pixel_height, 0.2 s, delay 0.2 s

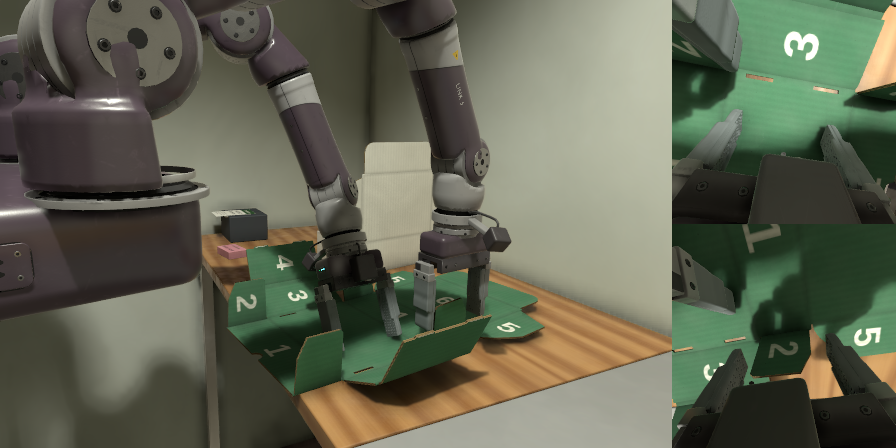R 173 267 659, 0 100 1, 85 -1 53, 94. L 47 304 656, 22 91 -36, -85 0 -53, 94. Base. Camera 323, 0 20 98, 100 -1 0

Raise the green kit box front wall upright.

R441310063500499500501 L362344005500500501501 B500500500
